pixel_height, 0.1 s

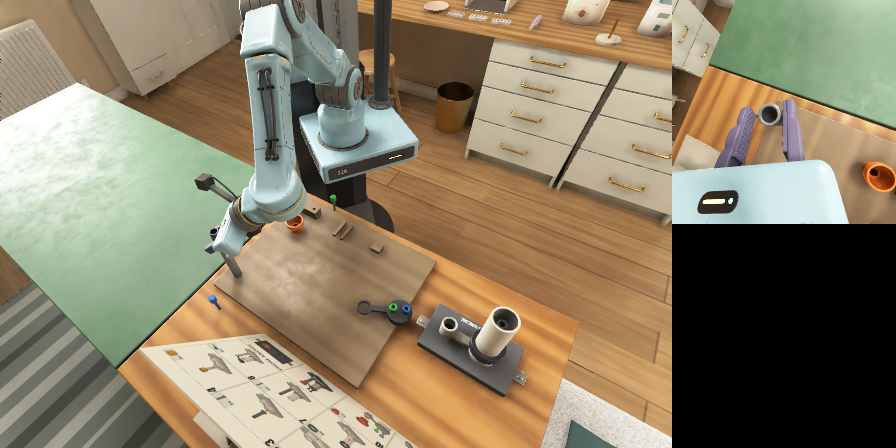R -283 541 438, -78 62 7, 10 1 100, 34. Camera 701, -6 77 63, 100 8 0

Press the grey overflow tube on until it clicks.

R217231160500500500500
